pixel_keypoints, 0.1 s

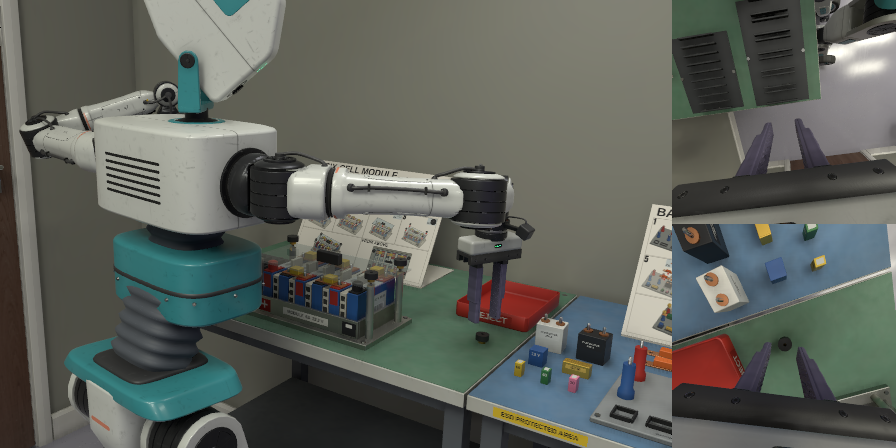R 304 185 1436, -2 97 24, -88 9 -46, 44. L -418 -66 1767, -3 97 24, -57 18 -80, 38. Base. Camera 1399, 3 -97 -24

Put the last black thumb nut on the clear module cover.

R651551500 L333389500326462500343457500
